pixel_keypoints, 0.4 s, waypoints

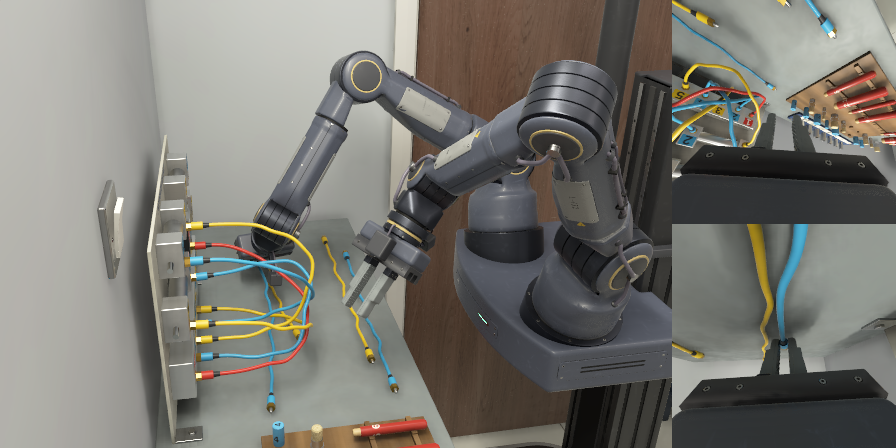R -170 78 1493, -26 36 89, -93 16 -34, 11. L 33 124 1069, -54 84 0, 68 43 -60, 23. Base. Camera 727, 0 -91 -42

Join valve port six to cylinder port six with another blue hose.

R423480588422508581414509585 L512530648503629631481620620 B500500500
